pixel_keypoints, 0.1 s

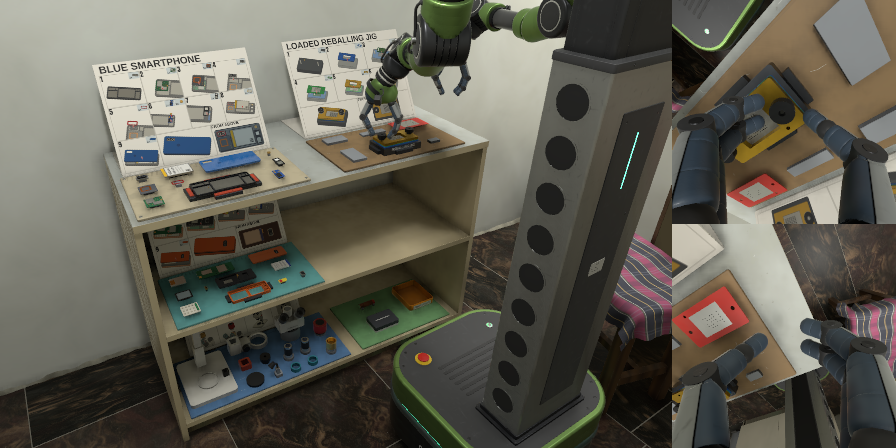R 360 -425 1643, 0 85 52, 99 -6 9, 32, tips 0 -25 145, 12 24 147, -12 24 147. L 130 -265 1488, 4 86 50, -95 -11 28, 38, tips 0 28 145, 12 -27 147, -12 -27 147. Base. Camera 1365, 0 -86 -52

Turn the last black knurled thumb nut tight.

R616241500603299500621299500t500499500i500501500 L543283483531346485555348482t500507500i500494500m500494500 B500500500
